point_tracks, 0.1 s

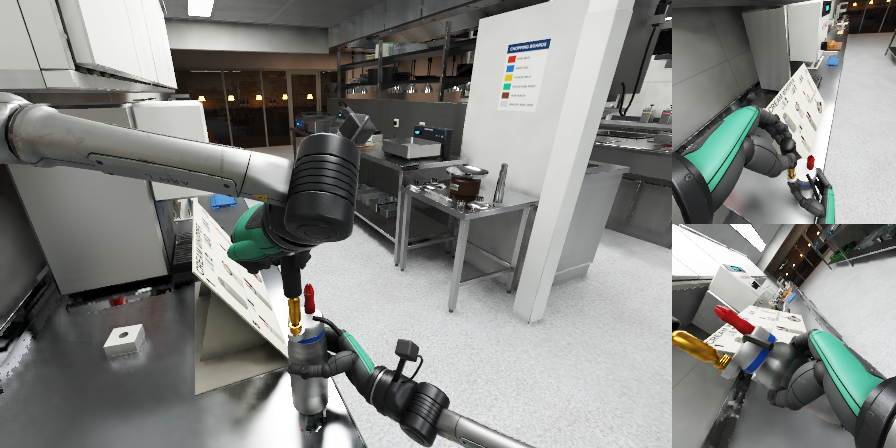R -64 222 553, -100 3 4, 3 -39 92, 51, tips 15 10 124, 21 76 125, 3 75 125, -12 78 121, -27 89 109. L -66 46 438, 15 58 80, 89 27 -36, 20, tips 15 -29 124, 24 -65 125, 6 -64 125, -10 -43 56, -22 -42 51. Base. Camera 533, -1 -92 -39
0: (367.1, 349.5, 0.548)
1: (295.3, 366.5, 0.521)
2: (300.8, 335.7, 0.586)
3: (0.015, 0.010, 0.124)
4: (0.021, 0.076, 0.125)
5: (0.003, 0.075, 0.125)
6: (-0.012, 0.078, 0.121)
7: (-0.027, 0.089, 0.109)
10: (257.0, 201.5, 0.341)
11: (299.8, 260.8, 0.430)
12: (275.5, 251.7, 0.445)
13: (0.015, -0.029, 0.124)
14: (0.024, -0.065, 0.125)
15: (0.006, -0.064, 0.125)
16: (-0.010, -0.043, 0.056)
17: (-0.022, -0.042, 0.051)
base: (0.000, 0.000, 0.000)

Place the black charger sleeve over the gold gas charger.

0: (366.8, 349.5, 0.548)
1: (295.7, 363.0, 0.528)
2: (300.0, 338.7, 0.579)
3: (0.016, 0.025, 0.123)
4: (0.020, 0.070, 0.124)
5: (0.004, 0.068, 0.123)
6: (-0.012, 0.076, 0.121)
7: (-0.028, 0.090, 0.109)
10: (258.4, 211.5, 0.347)
11: (295.7, 266.9, 0.438)
12: (280.6, 261.1, 0.447)
13: (0.016, -0.040, 0.122)
14: (0.023, -0.060, 0.124)
15: (0.006, -0.059, 0.124)
16: (-0.011, -0.042, 0.056)
